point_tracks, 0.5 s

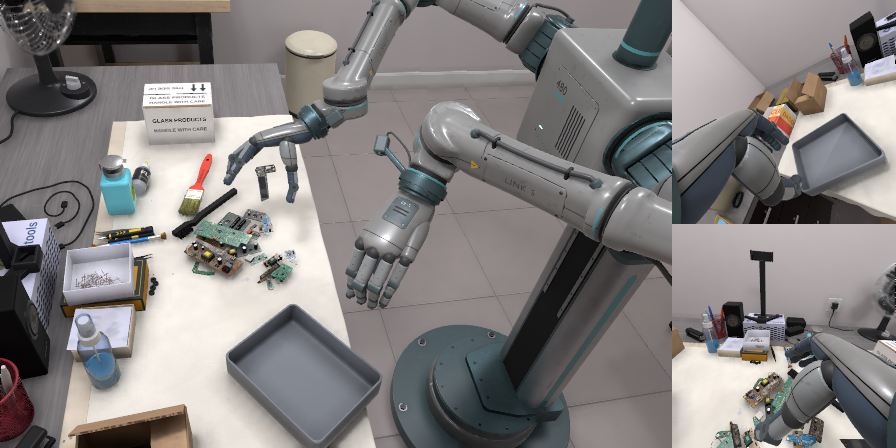R -136 -66 956, -27 96 13, -96 -26 -7, 93, tips 15 -10 122, 21 103 119, 4 105 123, -13 105 119, -28 102 98. L 44 78 747, -17 79 59, 55 -42 72, 48, tips 15 -16 122, 21 -79 123, 4 -79 123, -12 -80 120, -28 -81 106. Camera 766, 8 -72 -69
0: (275.6, 119.8, 0.941)
1: (289.4, 194.4, 0.960)
2: (227.4, 177.6, 0.952)
3: (0.015, -0.010, 0.122)
4: (0.021, 0.103, 0.119)
5: (0.004, 0.105, 0.123)
6: (-0.013, 0.105, 0.119)
7: (-0.028, 0.102, 0.098)
10: (386.0, 209.0, 0.676)
11: (378.7, 267.4, 0.771)
12: (353.8, 291.4, 0.722)
13: (0.015, -0.016, 0.122)
14: (0.021, -0.079, 0.123)
15: (0.004, -0.079, 0.123)
16: (-0.012, -0.080, 0.120)
17: (-0.028, -0.081, 0.106)

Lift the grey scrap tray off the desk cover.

0: (247.4, 160.4, 0.930)
1: (258.9, 234.5, 0.958)
2: (202.2, 212.1, 0.974)
10: (342.4, 246.4, 0.758)
11: (360.5, 306.5, 0.832)
12: (332.5, 328.3, 0.786)
16: (-0.012, -0.079, 0.120)
